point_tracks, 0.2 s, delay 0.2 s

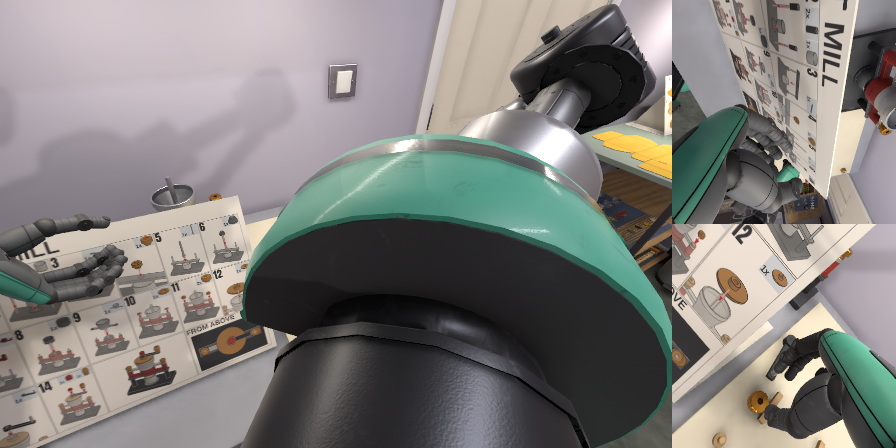R -89 128 626, -5 78 63, -72 -46 52, 36, tips 15 21 124, 24 72 125, 7 72 125, -10 41 66, -21 39 59. L -312 21 404, 53 -36 77, 8 -88 -47, 30, tips 15 -24 124, 21 -69 126, 4 -69 125, -12 -70 122, -28 -72 109. Base. Head -73 38. Camera 564, 4 -78 -62
0: (289.6, 241.9, 0.551)
1: (301.2, 292.5, 0.611)
2: (283.9, 277.1, 0.640)
3: (0.015, 0.021, 0.124)
4: (0.024, 0.072, 0.125)
5: (0.007, 0.072, 0.125)
6: (-0.010, 0.041, 0.066)
7: (-0.021, 0.039, 0.059)
10: (-28.3, 285.3, 0.311)
11: (96.5, 222.2, 0.392)
12: (107.0, 253.9, 0.415)
13: (0.015, -0.024, 0.124)
14: (0.021, -0.069, 0.126)
15: (0.004, -0.069, 0.125)
16: (-0.012, -0.070, 0.122)
17: (-0.028, -0.072, 0.109)
base: (0.000, 0.000, 0.000)
head: (-1.279, 0.660)

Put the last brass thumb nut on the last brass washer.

0: (292.5, 252.6, 0.559)
1: (303.6, 301.2, 0.620)
2: (286.2, 285.9, 0.649)
6: (-0.010, 0.041, 0.065)
10: (-28.3, 285.2, 0.312)
11: (96.4, 222.1, 0.392)
12: (106.9, 253.9, 0.416)
14: (0.021, -0.068, 0.125)
17: (-0.027, -0.072, 0.109)
